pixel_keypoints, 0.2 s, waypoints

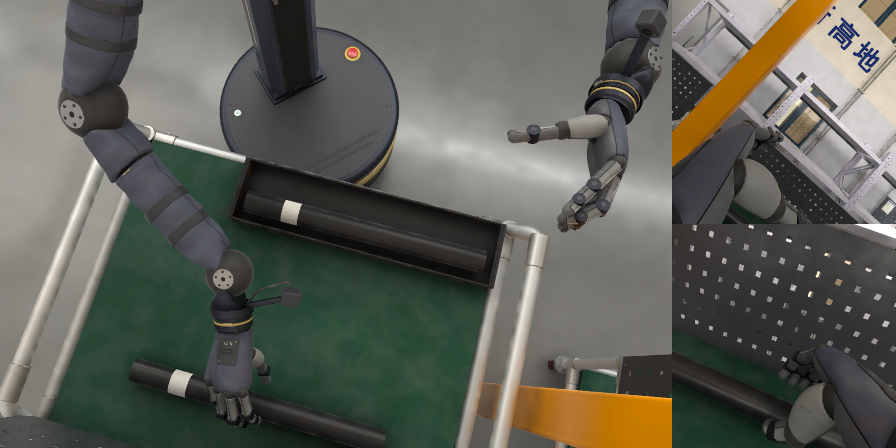R -125 282 960, 24 67 70, -24 74 -63, 54, tips 15 13 125, 21 81 126, 4 81 126, -13 82 122, -28 84 110. L 243 -60 691, -93 36 -11, -36 -80 48, 96, tips 15 12 123, 21 -106 124, 4 -106 125, -13 -107 122, -28 -104 102. Camera 1865, 0 -24 -97

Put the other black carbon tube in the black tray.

R396713519429733520414798519t500500500i500500500m500500500r500500500l500500500 L794370500
